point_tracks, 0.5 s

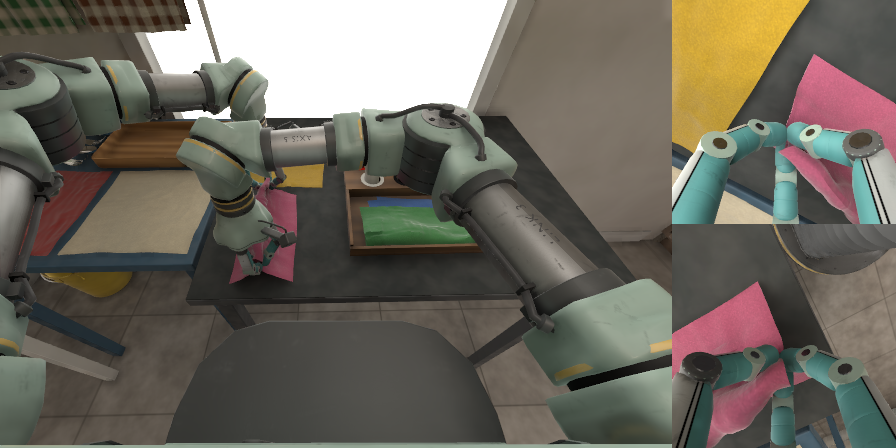R -150 76 526, 1 70 71, -84 39 -37, 3, tips 0 -13 144, 5 1 144, -9 4 144. L -167 -98 672, -2 58 82, 90 36 -23, 2, tips 0 11 144, 7 -2 144, -9 -3 144. Base. Head 0 50. Camera 511, 0 -64 -77
0: (240.2, 217.7, 0.441)
1: (262.0, 260.2, 0.530)
2: (250.6, 265.6, 0.522)
3: (0.000, -0.013, 0.144)
4: (0.005, 0.001, 0.144)
5: (-0.009, 0.004, 0.144)
10: (255.4, 142.3, 0.574)
11: (270.0, 184.1, 0.669)
12: (262.4, 181.2, 0.674)
13: (0.000, 0.011, 0.144)
14: (0.007, -0.002, 0.144)
15: (-0.009, -0.003, 0.144)
base: (0.000, 0.000, 0.000)
head: (-0.001, 0.873)

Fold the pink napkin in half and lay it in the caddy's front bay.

0: (239.1, 200.5, 0.413)
1: (261.4, 248.8, 0.502)
2: (251.0, 253.7, 0.495)
3: (0.000, -0.010, 0.143)
4: (-0.002, -0.001, 0.140)
5: (-0.003, 0.001, 0.141)
10: (252.4, 123.5, 0.544)
11: (268.3, 169.9, 0.639)
12: (260.9, 167.4, 0.644)
13: (0.000, 0.008, 0.142)
14: (-0.001, 0.000, 0.140)
15: (-0.001, -0.001, 0.141)
